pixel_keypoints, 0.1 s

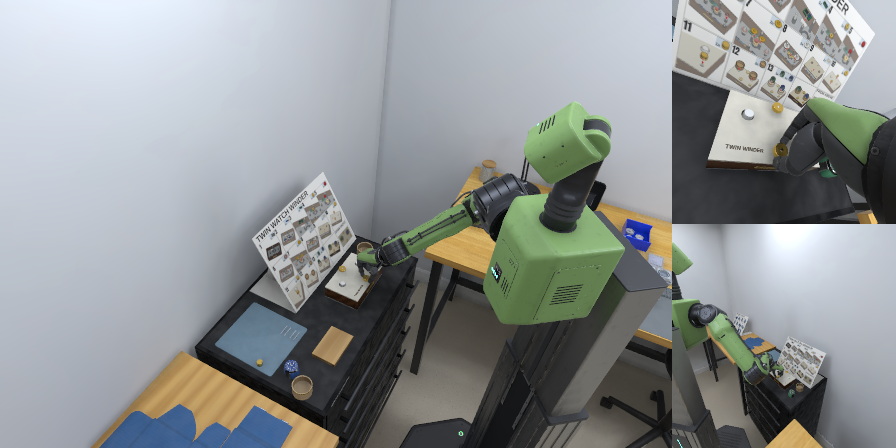R 102 177 1624, -1 75 66, -61 -53 59, 13, tips 14 27 124, 15 65 126, 7 44 69, -10 42 61. Base. Camera 2147, 2 -76 -66

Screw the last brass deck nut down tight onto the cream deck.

R531539500533582498525571502t495498500i506502499m500500500r500500500 B500500500
